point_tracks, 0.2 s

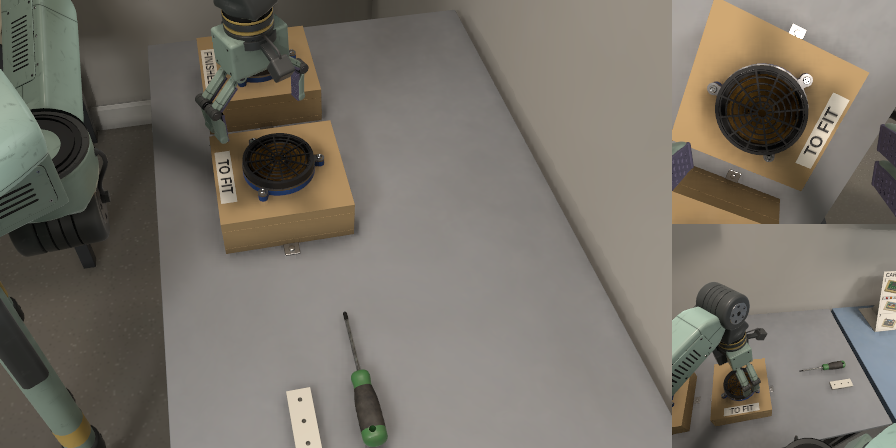R -108 -153 1010, 0 64 77, -81 45 -37, 120. Base. Camera 873, 0 -64 -77
0: (250.0, 42.8, 0.918)
1: (299.2, 94.9, 1.036)
2: (214.4, 134.2, 0.984)
base: (0.000, 0.000, 0.000)

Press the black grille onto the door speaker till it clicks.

0: (247.6, 39.0, 0.911)
1: (296.9, 92.2, 1.030)
2: (211.4, 131.2, 0.977)
